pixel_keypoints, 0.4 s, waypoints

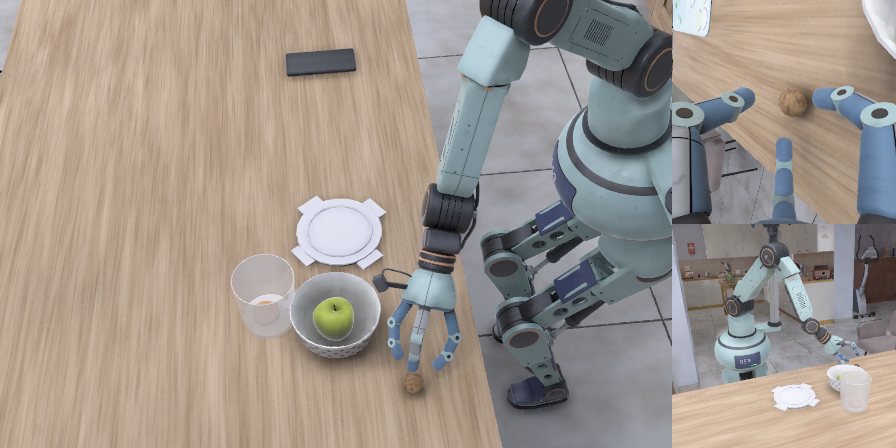R 133 221 1398, -19 98 8, 23 -4 97, 59, tips 0 -38 147, 32 19 146, -33 19 147. Camera 2040, -4 -64 -77

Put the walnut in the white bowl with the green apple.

R591616504574726508580715500t500507500i495497500m506496500
